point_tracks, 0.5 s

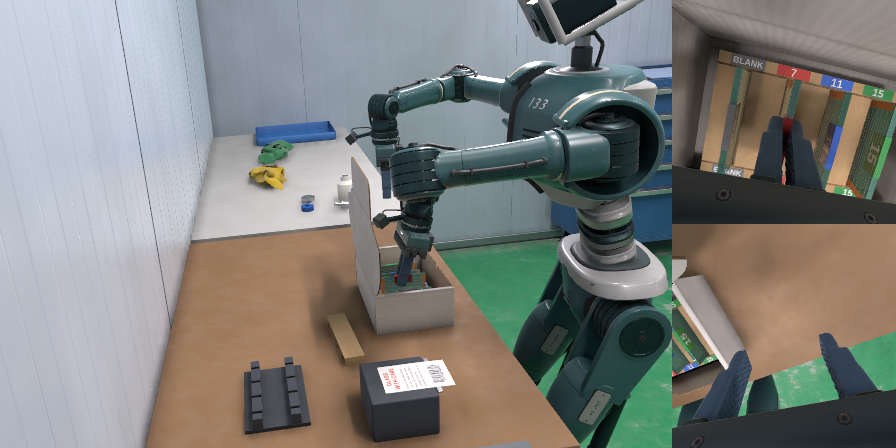R 128 -87 1645, 6 94 33, 4 -33 94, 64. L 144 122 1434, -20 93 30, -13 -33 93, 5. Base. Camera 687, -6 -94 -34
0: (383.8, 141.9, 1.605)
1: (385.9, 193.3, 1.605)
2: (385.0, 183.9, 1.684)
10: (412.9, 227.6, 1.398)
11: (399.0, 275.9, 1.446)
12: (401.7, 280.6, 1.423)
base: (0.000, 0.000, 0.000)

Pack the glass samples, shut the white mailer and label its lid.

0: (383.8, 141.8, 1.605)
1: (386.0, 193.3, 1.605)
2: (385.0, 183.9, 1.684)
10: (413.2, 234.2, 1.403)
11: (399.6, 282.7, 1.449)
12: (401.7, 286.5, 1.430)
